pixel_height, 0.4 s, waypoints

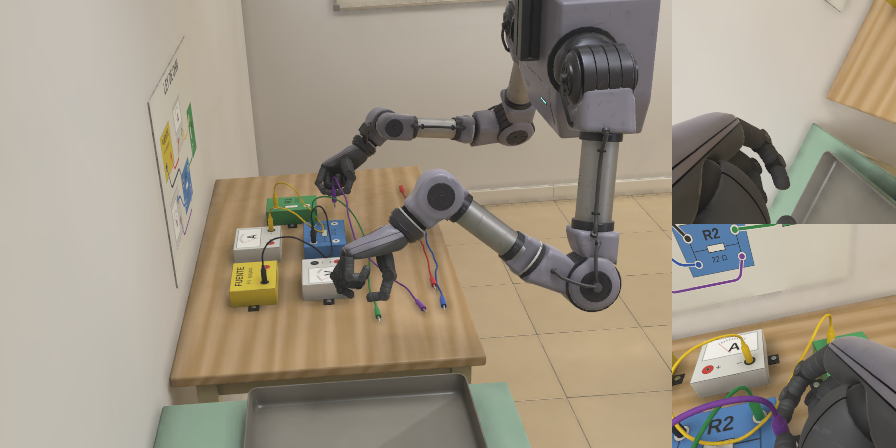R -54 819 1909, -15 75 -65, -92 14 37, 0, tips 14 35 108, 22 55 110, 5 45 62, -12 43 55, -28 40 51. L -3 713 1216, -19 90 -38, 97 12 -21, 10, tips 15 -29 108, 22 -64 109, 5 -44 74, -11 -40 66, -27 -38 59. Base. Camera 918, -2 42 91, 100 6 0

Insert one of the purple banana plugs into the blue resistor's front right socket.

R334200089494501501500t502507497i500492495m500499501r500500500l500500500 L358301205500500500501t499501500i500499500m500500500r500500499l500500500 B500500500
